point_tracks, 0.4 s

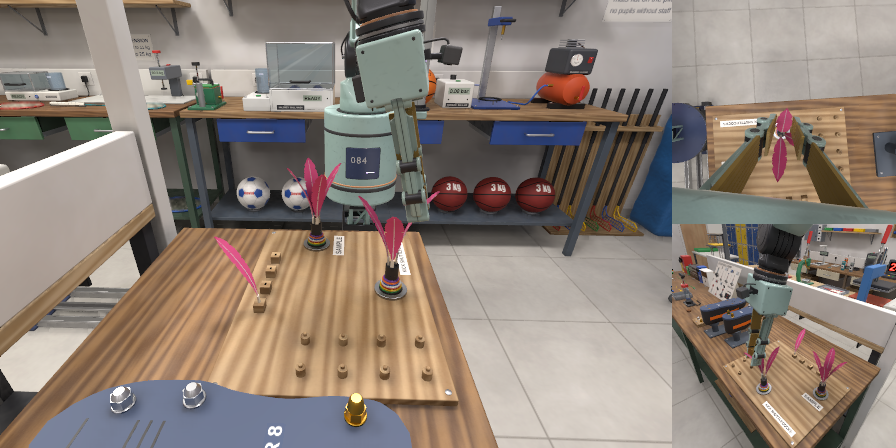R 130 -36 568, 23 89 39, -24 44 -87, 31. Camera 411, 0 -89 -46
0: (404.2, 126.3, 0.521)
1: (416.5, 194.9, 0.590)
2: (415.2, 207.2, 0.546)

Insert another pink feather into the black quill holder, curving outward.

0: (405.5, 127.4, 0.521)
1: (417.6, 195.9, 0.590)
2: (416.4, 208.2, 0.546)
